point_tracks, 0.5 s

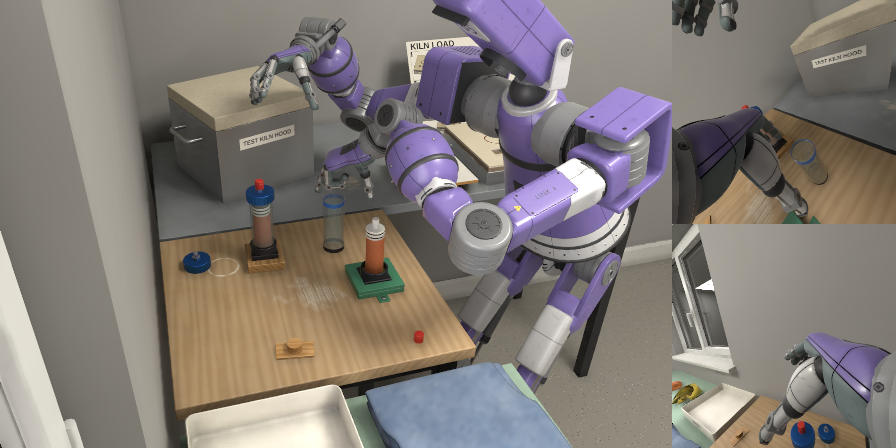R -95 -247 1252, 12 94 -32, -84 -8 -54, 96, tips 15 -12 123, 21 106 124, 4 106 125, -13 107 122. L 16 -69 1335, -1 77 64, 98 14 -16, 66, tips 15 9 124, 15 -101 125, 7 -43 74, -10 -40 66. Base. Camera 818, 0 -85 -53
0: (281.6, 46.7, 1.291)
1: (312.4, 103.4, 1.283)
2: (260.7, 92.6, 1.221)
3: (0.015, -0.012, 0.123)
4: (0.021, 0.106, 0.124)
5: (0.004, 0.106, 0.125)
6: (-0.013, 0.107, 0.122)
10: (343.7, 141.7, 1.259)
11: (362.7, 193.0, 1.328)
12: (322.6, 187.4, 1.342)
13: (0.015, 0.009, 0.124)
14: (0.015, -0.101, 0.125)
15: (0.007, -0.043, 0.074)
16: (-0.010, -0.040, 0.066)
base: (0.000, 0.000, 0.000)

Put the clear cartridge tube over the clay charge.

0: (281.6, 46.5, 1.291)
1: (312.5, 103.2, 1.283)
2: (260.8, 92.4, 1.221)
10: (332.0, 137.3, 1.306)
11: (350.8, 192.3, 1.354)
12: (314.6, 184.3, 1.385)
14: (0.015, -0.102, 0.125)
